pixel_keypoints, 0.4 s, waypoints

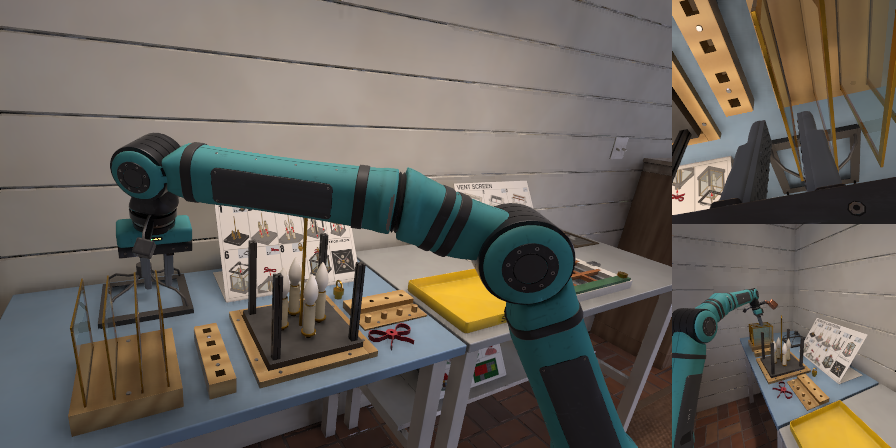R -320 100 700, -19 84 52, -89 8 -45, 22. Base. Camera 555, 7 -95 -31

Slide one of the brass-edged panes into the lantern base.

R321532537336607533311613534 B500500500
